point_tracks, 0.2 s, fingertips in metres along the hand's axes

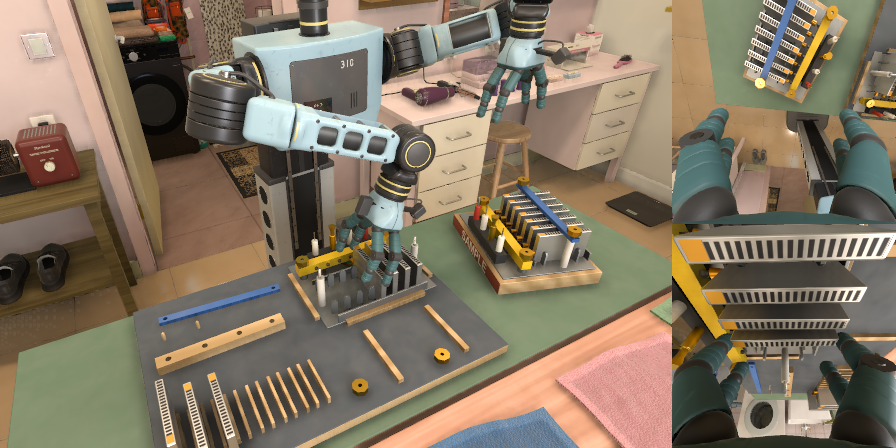R 47 66 819, -34 87 36, 44 49 -75, 103, tips 18 -59 131, 19 60 130, -19 50 133, -19 -50 132. L 352 -235 897, 3 83 56, -85 32 -43, 112, tips 19 66 131, 19 -66 131, -19 -66 131, -19 66 131. Base. Camera 607, -3 -83 -56
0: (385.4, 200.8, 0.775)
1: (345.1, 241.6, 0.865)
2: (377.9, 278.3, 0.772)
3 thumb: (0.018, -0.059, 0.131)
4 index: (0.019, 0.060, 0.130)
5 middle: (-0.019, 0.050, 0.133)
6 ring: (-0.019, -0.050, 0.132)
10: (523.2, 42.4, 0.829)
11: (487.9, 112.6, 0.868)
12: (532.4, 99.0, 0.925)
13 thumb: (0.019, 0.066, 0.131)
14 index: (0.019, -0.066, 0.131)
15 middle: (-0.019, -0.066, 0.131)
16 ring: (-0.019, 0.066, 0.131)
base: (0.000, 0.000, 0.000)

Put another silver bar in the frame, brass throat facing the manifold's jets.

0: (385.4, 200.9, 0.775)
1: (346.9, 243.8, 0.859)
2: (375.6, 276.0, 0.778)
3 thumb: (0.018, -0.048, 0.132)
4 index: (0.019, 0.044, 0.133)
5 middle: (-0.019, 0.041, 0.133)
6 ring: (-0.019, -0.041, 0.133)
10: (523.2, 42.5, 0.829)
11: (487.9, 112.7, 0.868)
12: (532.5, 99.1, 0.925)
